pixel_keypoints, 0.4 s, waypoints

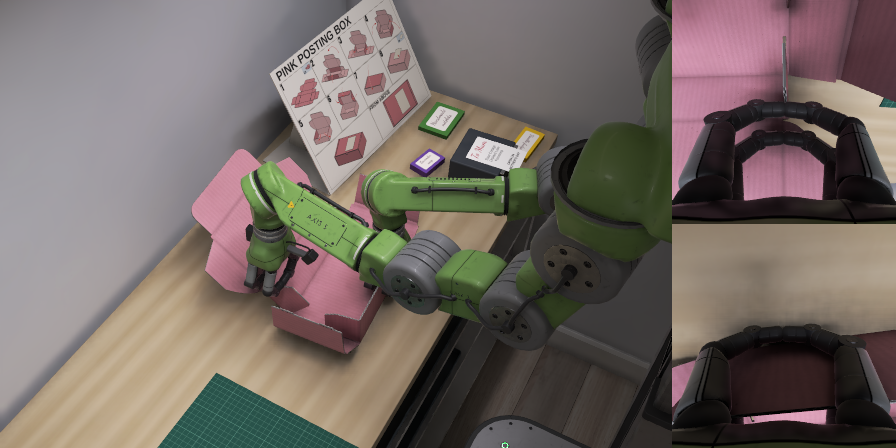R 110 122 1635, 8 71 70, -53 63 -57, 0, tips 19 -6 128, 18 5 128, -18 6 124, -18 -6 124. L -117 110 1535, -2 66 75, -47 65 -59, 0, tips 18 5 129, 18 -4 129, -18 -5 129, -18 5 129. Base. Camera 1287, 0 -67 -74

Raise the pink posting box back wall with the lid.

R551532506557590504552600505t500498500i500500500m500502504r500498504 L448534496454605492460594492t500485488i500524480m500525480r500475480 B500500500
